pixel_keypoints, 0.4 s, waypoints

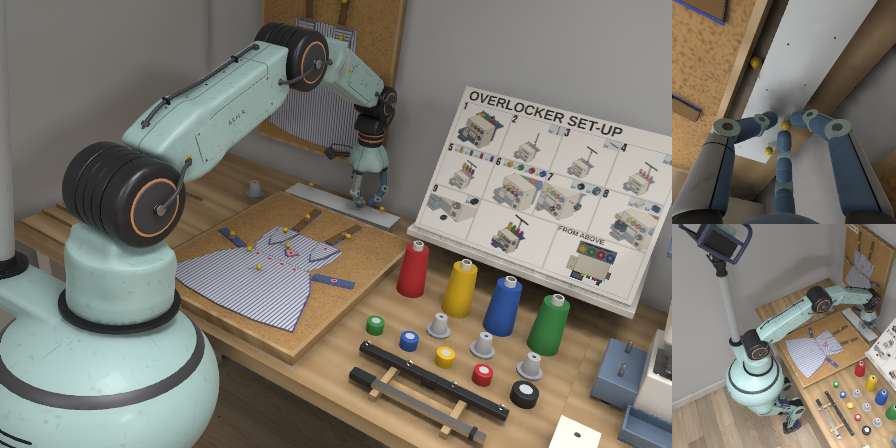R 66 -58 1440, -8 85 52, 53 -40 75, 18, tips 0 -17 146, 15 8 147, -14 9 147. Base. Camera 668, 9 -87 -49

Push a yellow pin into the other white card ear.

R532395500523466503529459497t500507500i493496500m507495500 B499500500
